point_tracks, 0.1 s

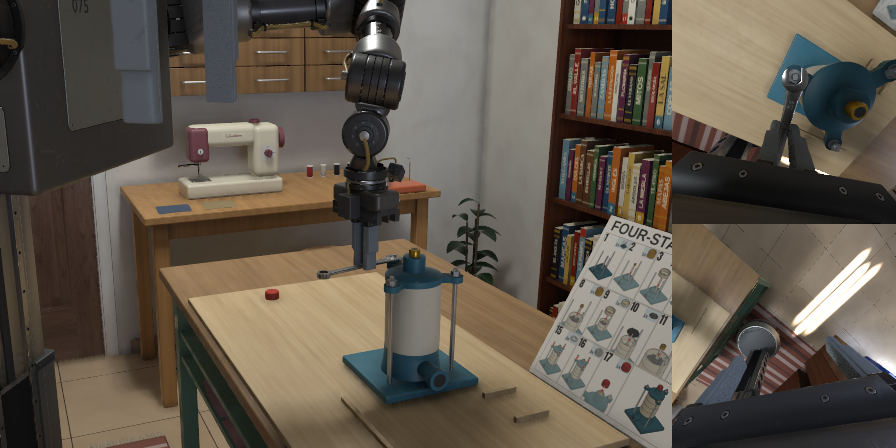R -94 -83 472, 0 97 26, -22 25 -94, 110. L 47 59 1211, 0 97 25, 62 20 -76, 13. Base. Camera 579, 0 -97 -26
0: (175.7, -115.3, 0.441)
1: (222.6, 83.3, 0.533)
2: (136.9, 101.5, 0.410)
10: (364.6, 186.6, 1.181)
11: (370.6, 261.8, 1.199)
12: (357.2, 256.9, 1.224)
base: (0.000, 0.000, 0.000)

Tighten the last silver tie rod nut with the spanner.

0: (175.6, -115.1, 0.441)
1: (222.7, 83.4, 0.533)
2: (137.1, 101.6, 0.411)
10: (359.4, 185.3, 1.189)
11: (363.5, 260.1, 1.207)
12: (354.0, 254.8, 1.234)
